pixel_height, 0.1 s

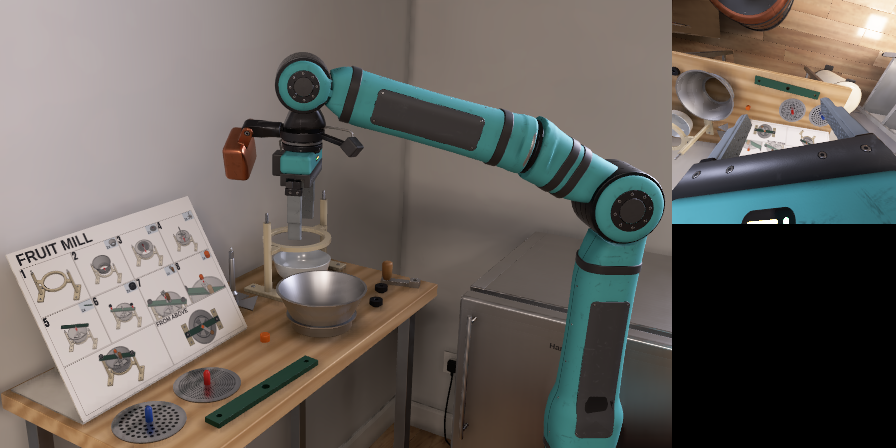R -53 367 1129, -2 100 2, -15 1 -99, 97. Camera 689, 0 31 95, 100 -1 0

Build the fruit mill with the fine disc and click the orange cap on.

R307236282512498516474
